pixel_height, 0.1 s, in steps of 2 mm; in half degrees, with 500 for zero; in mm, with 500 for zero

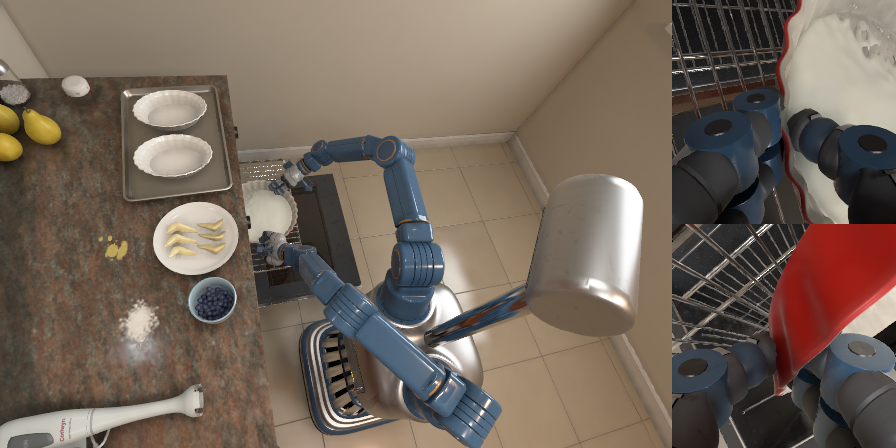R -17 1160 740, -70 64 -32, -14 -56 -82, 0, tips 0 -13 115, 15 8 119, -15 10 120. L -47 1162 503, -61 64 46, 5 -55 83, 0, tips 0 12 115, 15 -8 120, -15 -9 120. Camera 1792, 16 88 45, 98 -17 0

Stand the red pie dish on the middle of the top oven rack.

R264186313501496501500t500518486i500483489m500482488 L253243313501496501500t499478479i501516490m504514493
